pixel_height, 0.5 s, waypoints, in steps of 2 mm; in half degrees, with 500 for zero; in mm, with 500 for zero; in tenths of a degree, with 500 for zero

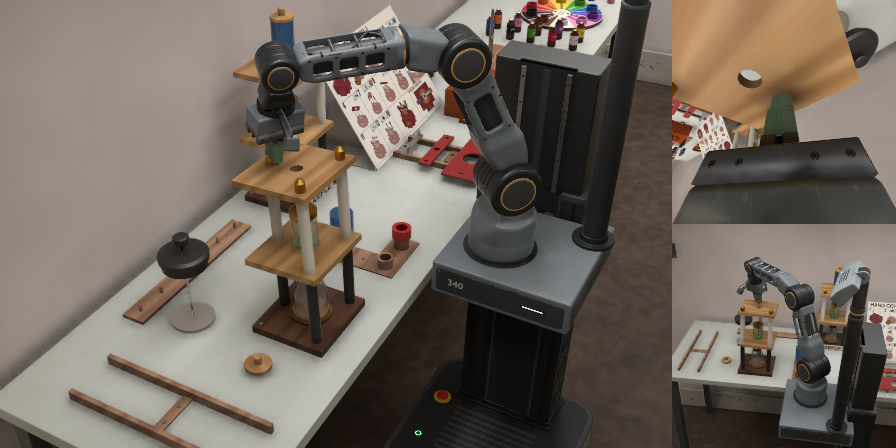R -137 790 1388, -10 98 14, -86 -1 -50, 0. Base. Camera 2006, -1 57 82, 100 3 0

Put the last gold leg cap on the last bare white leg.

R273161597501500499500 B500500500
